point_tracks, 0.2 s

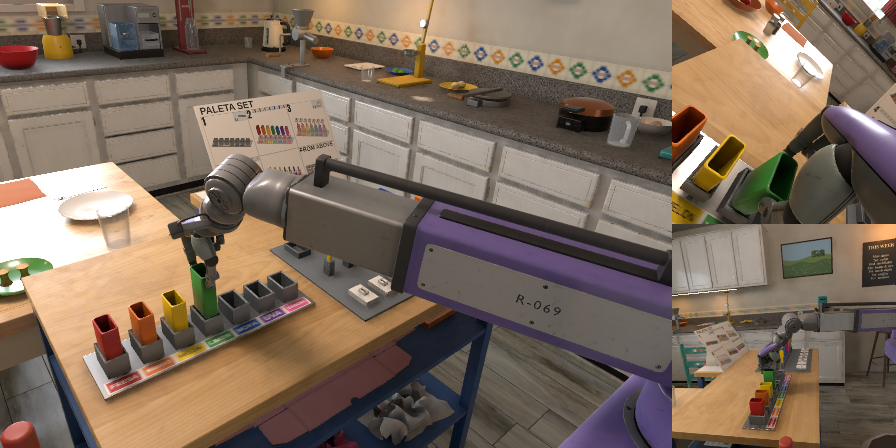R -231 83 838, -4 88 47, -64 -38 67, 22, tips 15 16 122, 15 74 123, 7 33 70, -8 29 64, -17 31 56. Base. Camera 589, 4 -89 -46
0: (193.9, 208.6, 0.782)
1: (205.9, 277.0, 0.824)
2: (194.7, 266.0, 0.852)
3: (0.015, 0.016, 0.122)
4: (0.015, 0.074, 0.123)
5: (0.007, 0.033, 0.070)
6: (-0.008, 0.029, 0.064)
7: (-0.017, 0.031, 0.056)
base: (0.000, 0.000, 0.000)

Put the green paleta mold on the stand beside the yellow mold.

0: (195.0, 218.1, 0.790)
1: (204.8, 283.3, 0.837)
2: (197.7, 276.1, 0.855)
3: (0.016, 0.029, 0.119)
4: (0.017, 0.061, 0.121)
6: (-0.008, 0.029, 0.062)
7: (-0.016, 0.031, 0.056)
